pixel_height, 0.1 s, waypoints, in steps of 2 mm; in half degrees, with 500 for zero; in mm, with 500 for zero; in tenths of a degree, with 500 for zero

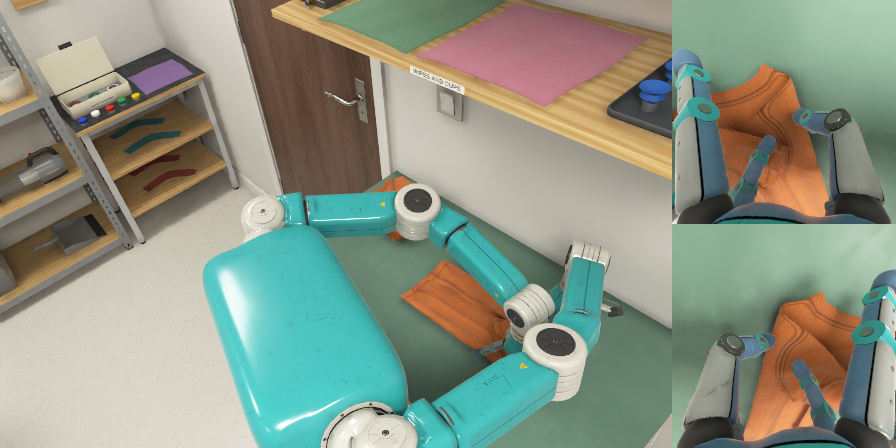R 358 1050 715, -12 99 -2, -97 -12 -22, 27, tips 0 -21 123, 93 0 112, 0 20 123, -90 0 113. L 257 1052 628, 6 100 6, -35 7 -93, 28, tips 0 21 123, 90 0 114, 0 -21 123, -93 0 111. Base. Camera 1895, -10 68 73, 99 14 0

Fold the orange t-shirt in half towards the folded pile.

R560329418500501500499t500500500i503500497m500500501r496500497 L524367417501499501499t500500500i505500496m500500500r497500496
